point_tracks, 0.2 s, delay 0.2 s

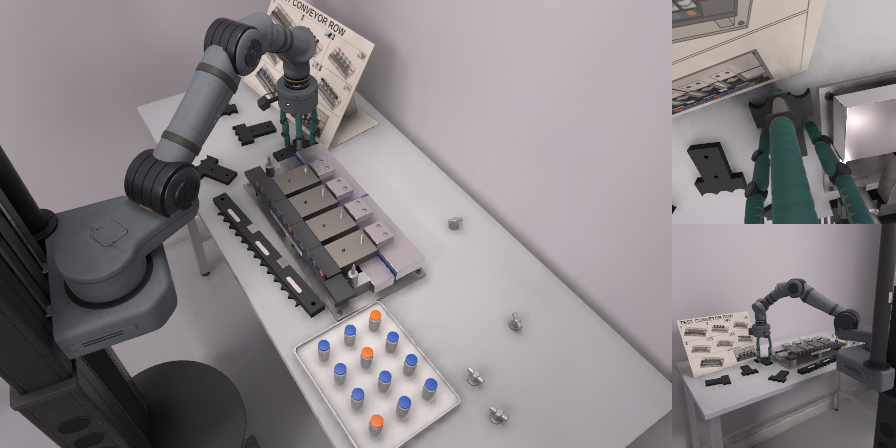R -97 -211 1390, -2 66 75, 89 35 -29, 63. Base. Camera 1746, 1 -66 -75
0: (297.4, 108.4, 1.300)
1: (285.9, 140.5, 1.402)
2: (312.5, 149.8, 1.379)
base: (0.000, 0.000, 0.000)

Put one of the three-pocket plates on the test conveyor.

0: (297.4, 109.5, 1.302)
1: (285.9, 141.4, 1.404)
2: (312.5, 150.6, 1.381)
